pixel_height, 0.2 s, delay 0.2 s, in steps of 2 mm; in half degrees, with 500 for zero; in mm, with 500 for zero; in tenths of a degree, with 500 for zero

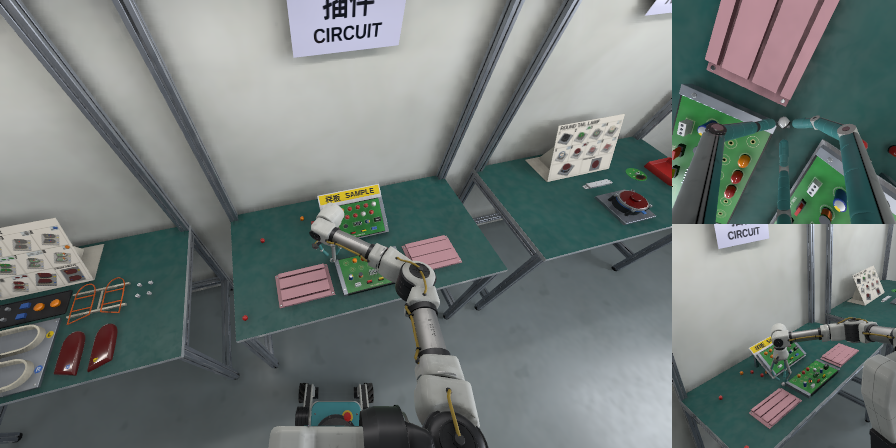R -20 1071 595, 0 100 0, -18 0 98, 31, tips 0 -22 199, 19 11 199, -19 11 200. Base. Camera 1881, 0 81 58, 100 0 0

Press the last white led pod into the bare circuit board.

R331258393500500500501t500500500i500500500m500500500 B500500500
